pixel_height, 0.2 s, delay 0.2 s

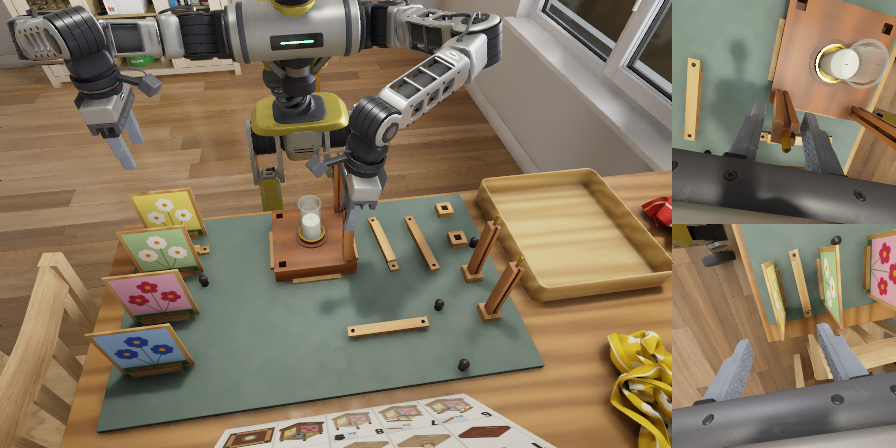R -375 449 574, 0 100 0, 14 0 -99, 65. L 22 547 499, -17 98 -2, -14 0 99, 36. Base. Camera 732, 0 75 66, 100 0 0

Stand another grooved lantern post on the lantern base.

R131149282 L353189253500500500500 B500500500
